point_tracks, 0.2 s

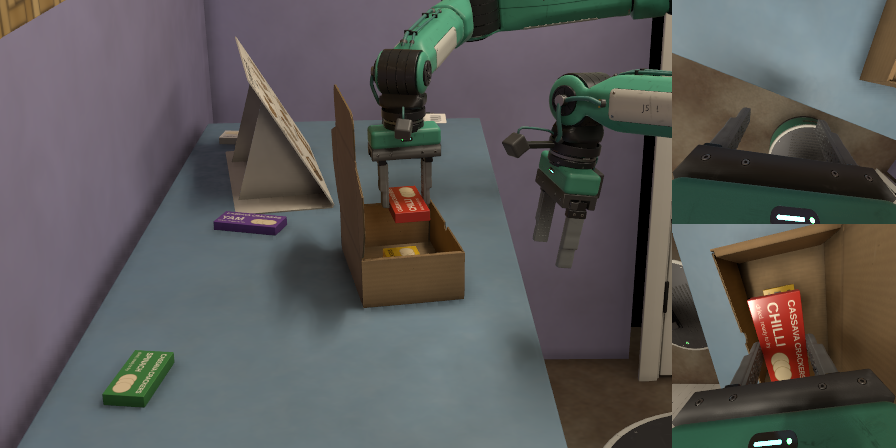R 113 -43 1747, 4 93 36, -99 8 -10, 55. L 300 30 1488, -13 93 34, -15 -35 92, 86. Base. Camera 727, -4 -93 -36
0: (402.7, 125.7, 1.704)
1: (427.1, 194.9, 1.751)
2: (381.4, 198.7, 1.744)
10: (569.8, 162.1, 1.447)
11: (539.4, 230.7, 1.537)
12: (565.1, 259.3, 1.438)
base: (0.000, 0.000, 0.000)

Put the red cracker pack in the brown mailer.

0: (402.8, 131.6, 1.709)
1: (425.9, 200.7, 1.756)
2: (382.1, 204.2, 1.748)
10: (569.3, 161.4, 1.449)
11: (539.0, 230.1, 1.538)
12: (564.7, 258.5, 1.440)
